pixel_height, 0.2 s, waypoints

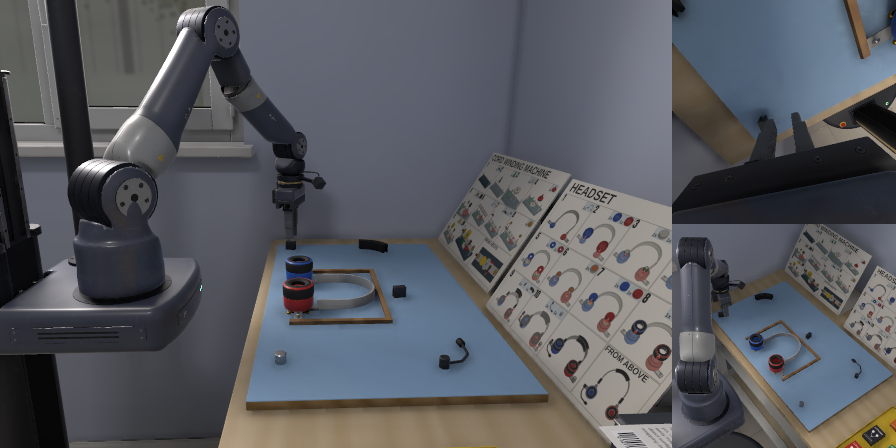R -113 336 1205, 0 100 -1, -19 -1 -98, 24. Base. Camera 409, 0 25 97, 100 -1 0

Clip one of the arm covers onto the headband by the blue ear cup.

R290231067501504500500 B500500500
